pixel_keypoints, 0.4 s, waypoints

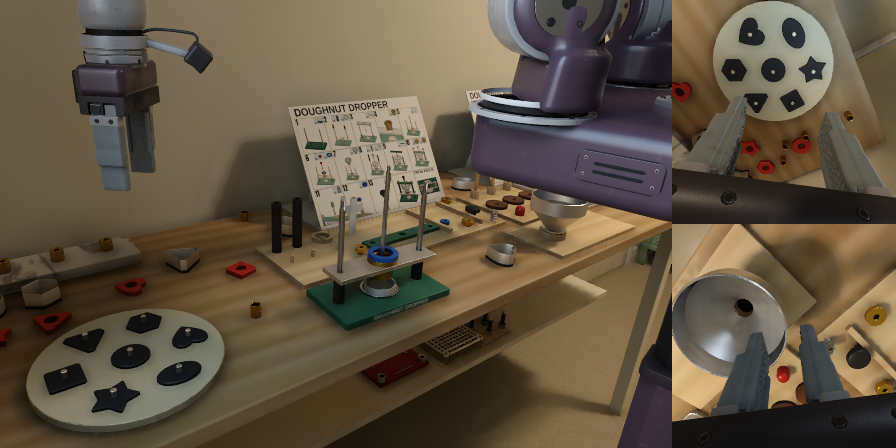R 451 -111 1143, -3 92 38, -100 -3 -2, 28. L -243 -63 608, -4 92 38, -7 38 -92, 61. Base. Camera 480, 3 -92 -38

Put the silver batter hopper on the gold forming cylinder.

R709356506708436506690435506 L283261500 B500500500
